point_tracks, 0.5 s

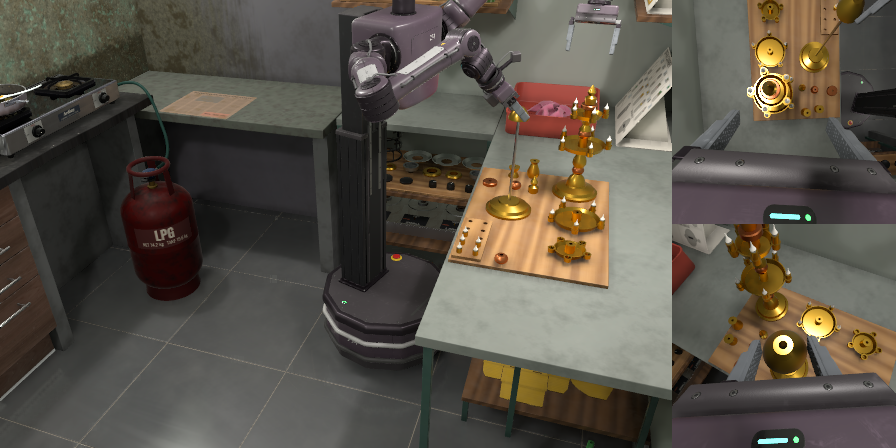R 518 -315 1761, 68 56 47, 18 50 -85, 57. L 744 -514 1827, -13 97 21, -89 -21 41, 110. Base. Camera 1763, -4 -86 -51
0: (494.2, 83.4, 1.704)
1: (512.4, 106.9, 1.793)
2: (524.2, 116.4, 1.728)
10: (597.7, 5.0, 1.802)
11: (565.8, 45.7, 1.854)
12: (612.6, 49.7, 1.800)
base: (0.000, 0.000, 0.000)

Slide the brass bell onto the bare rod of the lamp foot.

0: (490.5, 120.7, 1.759)
1: (509.1, 142.2, 1.845)
2: (518.8, 151.4, 1.787)
10: (597.7, 5.0, 1.801)
11: (565.8, 45.7, 1.854)
12: (612.5, 49.8, 1.800)
